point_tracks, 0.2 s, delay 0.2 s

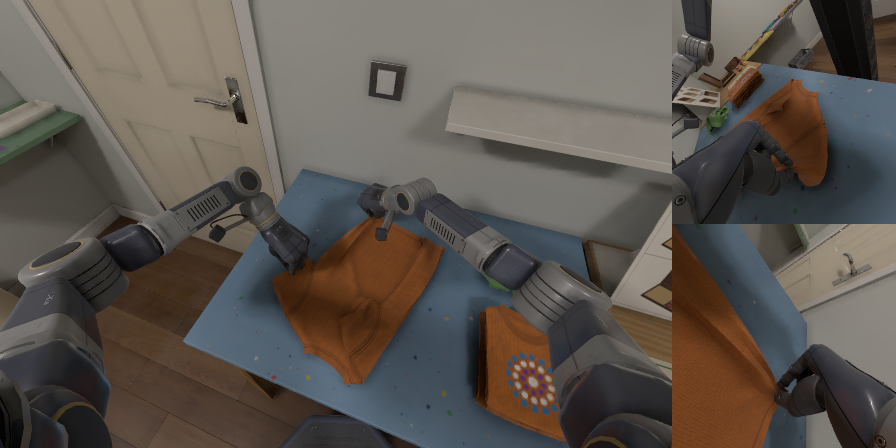R 109 -28 841, 19 35 92, -82 -46 35, 0, tips 13 37 125, 17 51 126, 7 45 63, -10 43 56, -22 42 51. L -107 113 703, 5 67 74, -81 -41 42, 0, tips 12 -35 124, 18 -49 125, 6 -45 63, -10 -43 56, -22 -42 50. Base. Camera 1459, 0 -64 -77
0: (368.9, 195.7, 0.731)
1: (375.3, 215.0, 0.838)
2: (369.4, 211.9, 0.845)
3: (0.013, 0.037, 0.125)
4: (0.017, 0.051, 0.126)
5: (0.007, 0.045, 0.063)
6: (-0.010, 0.043, 0.056)
7: (-0.022, 0.042, 0.051)
10: (281.9, 238.5, 0.613)
11: (288.2, 267.3, 0.707)
12: (294.3, 271.2, 0.699)
13: (0.012, -0.035, 0.124)
14: (0.018, -0.049, 0.125)
15: (0.006, -0.045, 0.063)
16: (-0.010, -0.043, 0.056)
17: (-0.022, -0.042, 0.050)
base: (0.000, 0.000, 0.000)

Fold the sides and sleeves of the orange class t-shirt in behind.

0: (372.7, 194.7, 0.719)
1: (378.5, 214.2, 0.826)
2: (372.6, 211.0, 0.833)
3: (0.017, 0.054, 0.119)
4: (0.020, 0.034, 0.119)
5: (0.007, 0.044, 0.063)
7: (-0.021, 0.042, 0.051)
10: (286.9, 233.4, 0.580)
11: (293.2, 264.7, 0.673)
12: (299.7, 268.8, 0.664)
13: (0.017, -0.051, 0.119)
14: (0.020, -0.033, 0.117)
17: (-0.021, -0.041, 0.051)
